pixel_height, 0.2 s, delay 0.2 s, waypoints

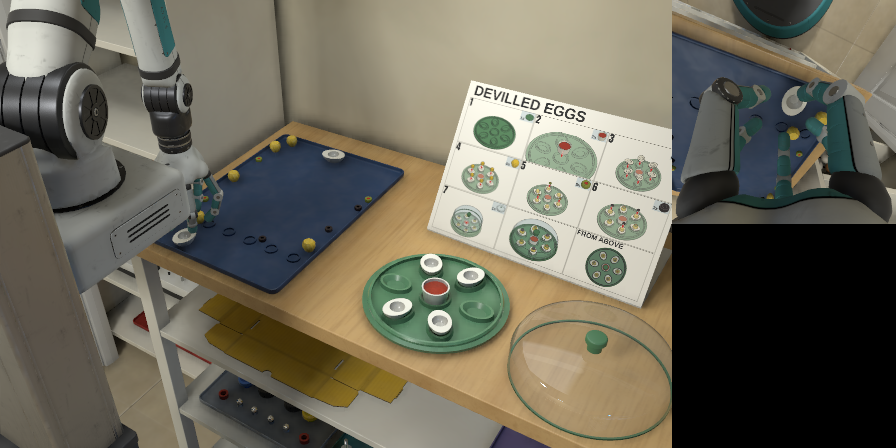R -314 793 1142, -1 100 -4, -37 4 93, 60, tips 0 -38 147, 36 -12 147, 22 31 147, -22 31 147, -36 -12 147. Base. Camera 867, -2 58 81, 100 4 0

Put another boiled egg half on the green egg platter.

R180217063500500501499t500500500i500500500m500500500r501499500l501500500 B500500500
